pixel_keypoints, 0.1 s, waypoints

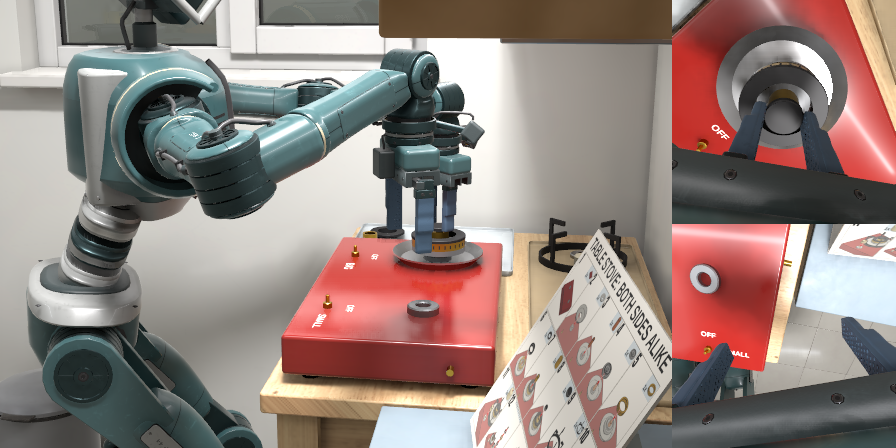R 96 10 1363, 1 97 26, 25 25 -93, 110. L 178 -4 1772, 1 97 26, 56 21 -80, 36. Base. Camera 602, -1 -97 -26

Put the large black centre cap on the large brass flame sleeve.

R572377501557492501588530501 L603403502610509504593500499 B500500500
